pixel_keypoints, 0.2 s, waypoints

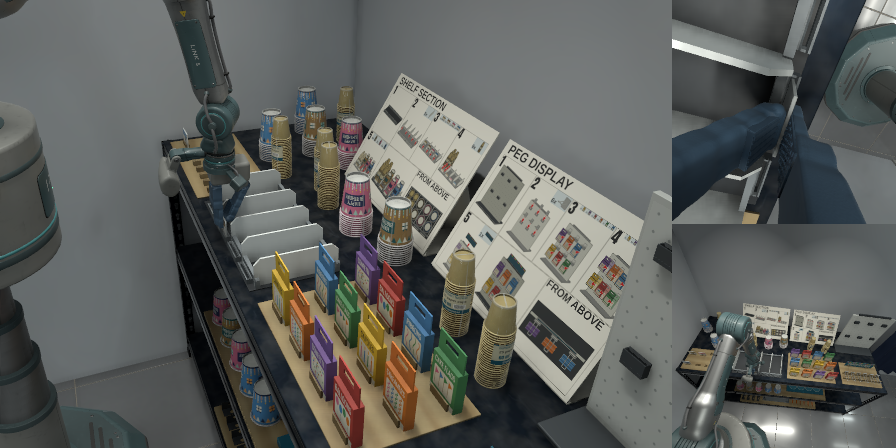R -252 -10 1402, -7 82 57, -92 17 -36, 1. Base. Camera 746, 2 -86 -51

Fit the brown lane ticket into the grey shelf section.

R384425501390494501383495502 B500500500
